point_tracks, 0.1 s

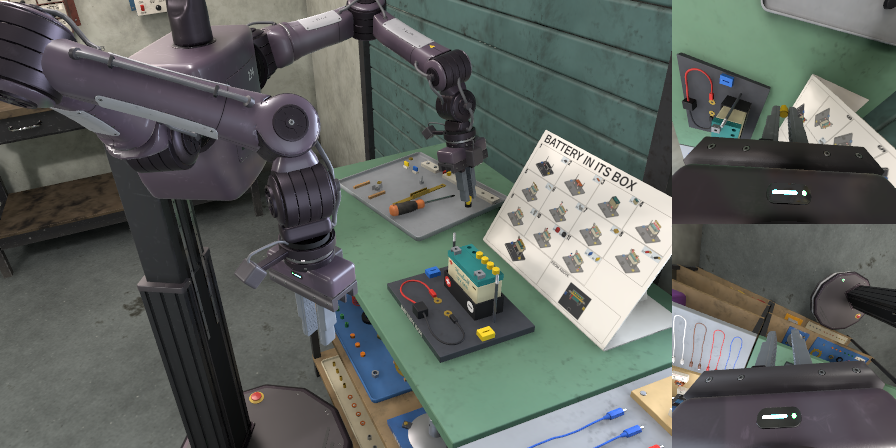R -23 141 766, 8 84 53, -75 -30 59, 21. L 301 -67 1304, 21 90 37, 79 -38 48, 12. Base. Camera 814, -8 -85 -52
0: (308.2, 255.4, 0.703)
1: (328.9, 334.7, 0.754)
2: (306.6, 322.4, 0.778)
10: (460.1, 143.1, 1.259)
11: (471.7, 190.9, 1.311)
12: (462.3, 195.9, 1.296)
base: (0.000, 0.000, 0.000)

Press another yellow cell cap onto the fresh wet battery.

0: (308.5, 256.0, 0.703)
1: (329.2, 335.2, 0.754)
2: (306.8, 322.8, 0.778)
10: (463.0, 148.2, 1.213)
11: (472.8, 199.3, 1.259)
12: (465.8, 202.3, 1.251)
